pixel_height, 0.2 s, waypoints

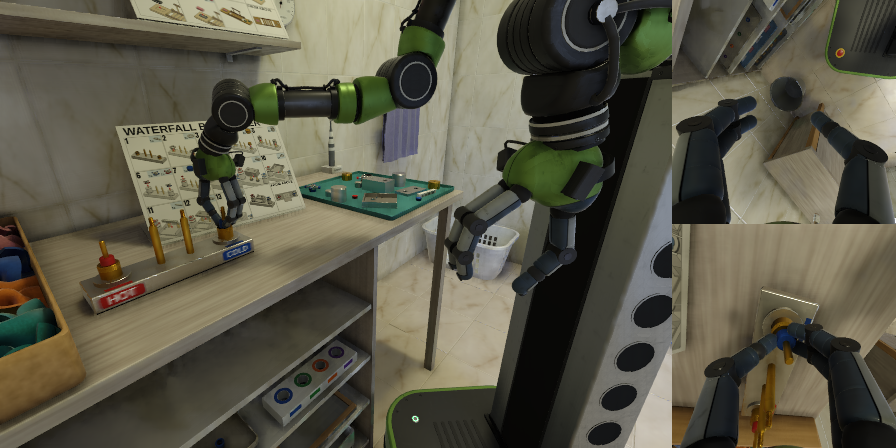R -246 234 643, 4 100 -5, 93 -5 -37, 11, tips 0 -15 145, 12 12 146, -12 14 147. L 169 181 309, -38 93 -1, 93 38 4, 60, tips 0 39 145, 12 -38 146, -12 -38 146. Base. Camera 314, -1 36 93, 100 2 0

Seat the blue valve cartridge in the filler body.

R222219078500500500489t500509497i500496499m500490496 L493271132500500500501t500500500i500499500m500499500 B500500500
